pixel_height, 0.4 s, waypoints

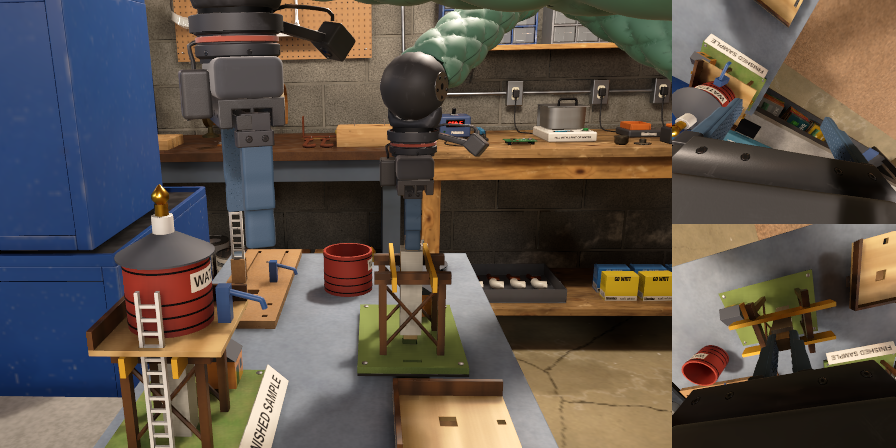R 102 244 831, 0 100 0, -6 0 -100, 17. L -74 118 486, 0 100 0, 28 0 -96, 110. Base. Camera 416, -1 26 97, 100 2 0

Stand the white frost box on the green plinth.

R411248156500500500483 L247211298 B500500500
